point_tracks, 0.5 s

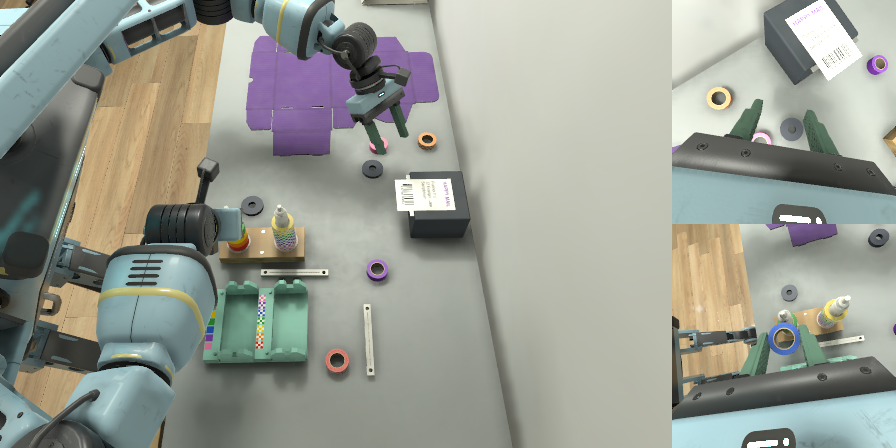R -200 -6 831, 0 -7 100, 100 -2 0, 41. L 118 -177 1029, 40 78 49, -73 59 -35, 58. Base. Camera 882, -1 -52 -85
0: (198.9, 224.8, 0.712)
1: (200.5, 220.1, 0.831)
2: (235.9, 219.2, 0.831)
10: (370.3, 87.3, 0.970)
11: (377.9, 149.0, 1.015)
12: (403.4, 129.6, 1.042)
base: (0.000, 0.000, 0.000)

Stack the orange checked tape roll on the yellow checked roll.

0: (199.1, 225.0, 0.712)
1: (202.0, 220.0, 0.831)
2: (234.7, 219.3, 0.831)
10: (402.1, 80.8, 1.022)
11: (417.4, 136.8, 1.071)
12: (432.5, 114.1, 1.105)
